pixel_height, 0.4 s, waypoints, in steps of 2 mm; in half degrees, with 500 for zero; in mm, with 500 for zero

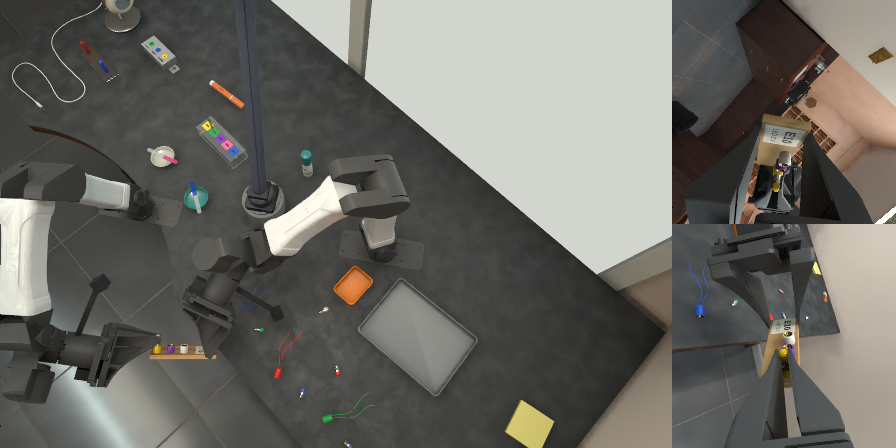R -334 910 122, 90 43 -11, 34 -82 -46, 9. L -239 958 109, -51 31 -80, 25 -84 -48, 43. Camera 1896, 0 93 36, 100 0 0

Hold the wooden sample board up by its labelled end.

R153335492497512476498 L209346469500501501495
